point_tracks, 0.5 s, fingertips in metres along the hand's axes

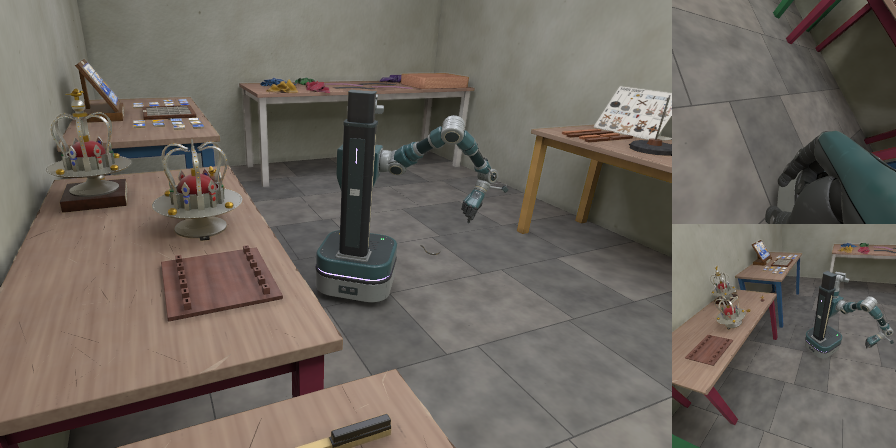R 648 -24 2159, -12 84 52, -60 36 -72, 12, tips 15 28 124, 15 66 126, 6 43 74, -10 40 66, -21 39 60. Base. Camera 1308, 3 -92 -40
0: (476.9, 196.3, 2.096)
1: (471.0, 217.0, 2.170)
2: (468.5, 219.3, 2.148)
3 thumb: (0.015, 0.028, 0.124)
4 index: (0.015, 0.066, 0.126)
5 middle: (0.006, 0.043, 0.074)
6 ring: (-0.010, 0.040, 0.066)
7 little: (-0.021, 0.039, 0.060)
base: (0.000, 0.000, 0.000)

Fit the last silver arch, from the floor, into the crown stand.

0: (475.4, 204.8, 2.114)
1: (469.7, 225.0, 2.188)
2: (467.1, 227.4, 2.166)
4 index: (0.015, 0.065, 0.126)
6 ring: (-0.010, 0.040, 0.065)
7 little: (-0.021, 0.039, 0.059)
